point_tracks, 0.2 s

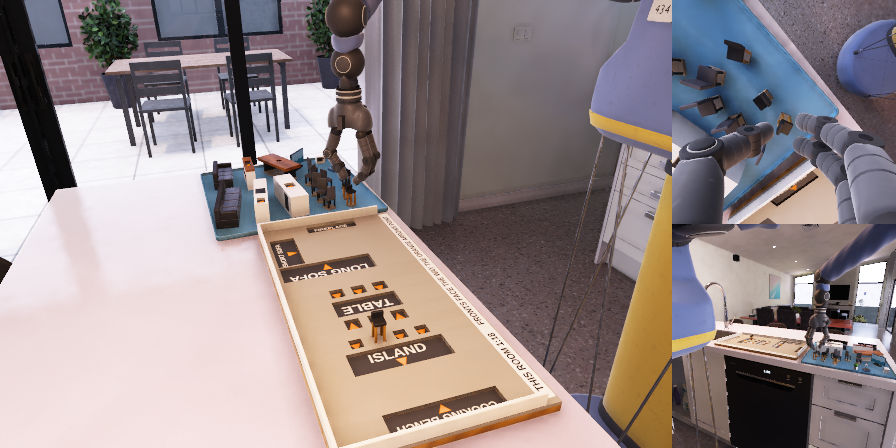R 38 -124 1199, 5 90 43, 87 18 -46, 23, tips 0 -23 176, 15 22 178, -15 22 178. Base. Camera 515, -3 -89 -45
0: (348.8, 124.7, 1.147)
1: (342.7, 171.5, 1.209)
2: (358.1, 173.8, 1.189)
3: (0.000, -0.023, 0.176)
4: (0.015, 0.022, 0.178)
5: (-0.015, 0.022, 0.178)
base: (0.000, 0.000, 0.000)

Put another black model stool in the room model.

0: (348.7, 125.7, 1.147)
1: (342.7, 172.5, 1.209)
2: (358.0, 174.8, 1.189)
3: (0.000, -0.024, 0.176)
